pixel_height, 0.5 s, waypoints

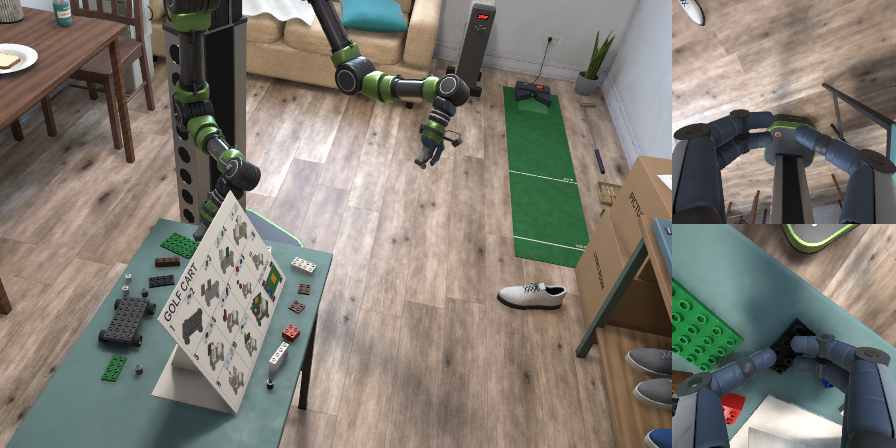R -216 1135 1219, 0 100 0, 89 0 45, 15, tips 0 -17 129, 12 15 130, -12 16 131. L 368 972 1451, 0 100 0, -58 0 -82, 20, tips 0 19 129, 12 -18 131, -12 -18 131. Base. Camera 1142, 7 64 76, 99 -10 0

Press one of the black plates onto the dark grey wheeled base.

R218243007500500500485t500506497i500495499m500494498 L425165170500500500501t500500500i500500500m500500500 B500500500
